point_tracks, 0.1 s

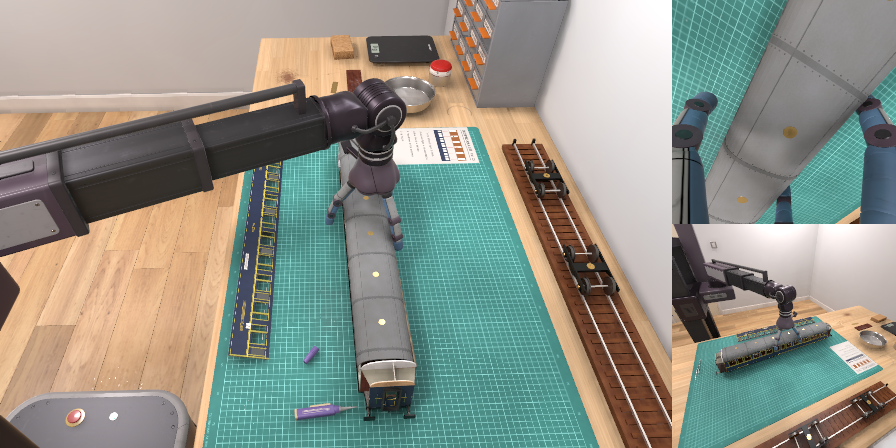R 70 -13 963, 1 69 72, 100 -4 2, 142, tips 0 -82 147, 71 40 147, -71 41 147. Camera 1521, 0 -69 -72
0: (373.7, 168.1, 0.877)
1: (329.2, 217.8, 0.961)
2: (412.6, 214.3, 0.965)
3: (0.000, -0.082, 0.147)
4: (0.071, 0.040, 0.147)
5: (-0.071, 0.041, 0.147)

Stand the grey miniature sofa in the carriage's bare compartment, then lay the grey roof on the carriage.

0: (375.0, 168.1, 0.877)
1: (330.2, 217.8, 0.961)
2: (413.7, 214.5, 0.965)
3: (0.000, -0.081, 0.147)
4: (0.071, 0.040, 0.146)
5: (-0.071, 0.040, 0.147)
